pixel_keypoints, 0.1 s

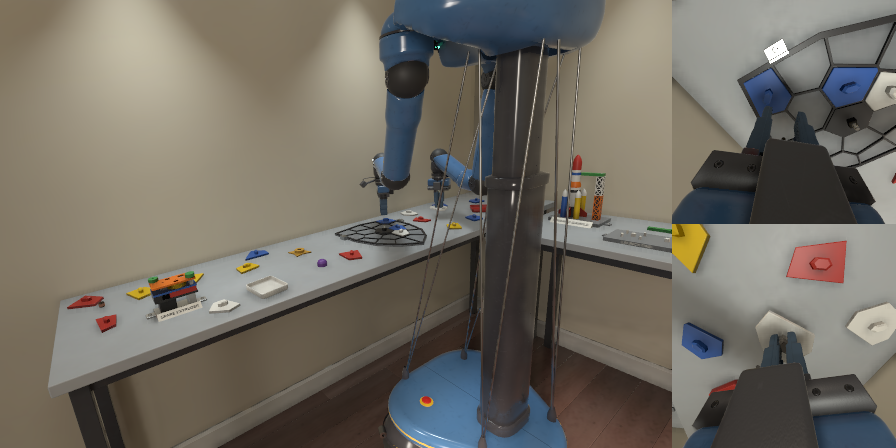R 484 -90 1659, 8 96 27, -87 -7 49, 12. L 215 -57 1592, 8 96 27, -5 27 -96, 34. Base. Camera 445, -8 -96 -26

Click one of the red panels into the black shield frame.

R594432490597470491593470488 L541443471545486470541481471 B500500500
